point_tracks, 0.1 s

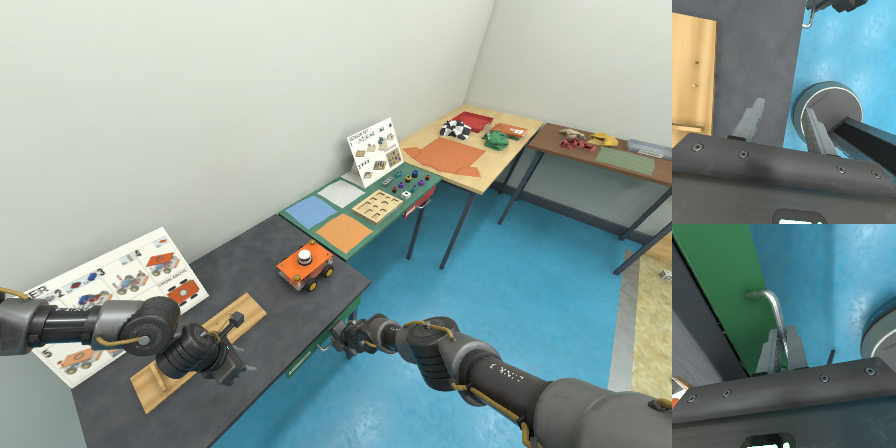R -5 415 929, -38 42 82, 64 76 -10, 10. L -232 350 657, 25 54 81, 69 49 -54, 50. Base. Head -5 42. Camera 1640, 0 -74 -67
0: (347.5, 336.4, 0.831)
1: (331.0, 335.2, 0.931)
2: (336.3, 341.8, 0.928)
10: (214.1, 354.6, 0.560)
11: (250.7, 371.7, 0.638)
12: (236.9, 350.3, 0.676)
base: (0.000, 0.000, 0.000)
head: (-0.087, 0.734)

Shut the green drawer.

0: (346.9, 336.5, 0.831)
1: (331.4, 336.1, 0.931)
2: (335.0, 340.6, 0.929)
10: (214.1, 354.5, 0.561)
11: (250.8, 371.6, 0.638)
12: (237.0, 350.3, 0.676)
